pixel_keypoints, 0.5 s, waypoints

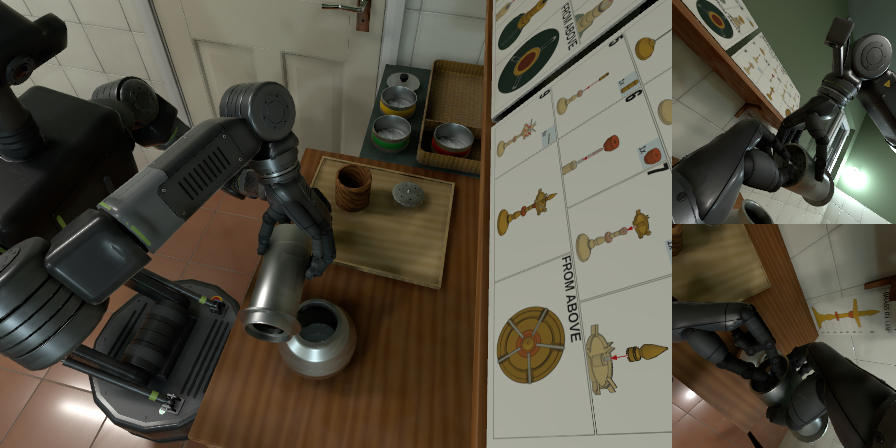R -73 47 622, -38 80 46, 92 33 20, 60, tips 15 11 124, 21 86 125, 5 86 125, -12 84 121, -28 81 109. L -66 17 650, -15 69 -71, -84 28 45, 0, tips 15 -36 124, 16 -58 126, 7 -44 67, -10 -41 59, -21 -40 54. Base. Camera 760, 2 -60 -80

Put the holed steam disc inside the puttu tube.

R479445500430534502470555497t502543488i499476496m500485498r500494500l500500500 L471450493451525490459520493t501496499i500506498m500500499r500500500l500500500 B500500500
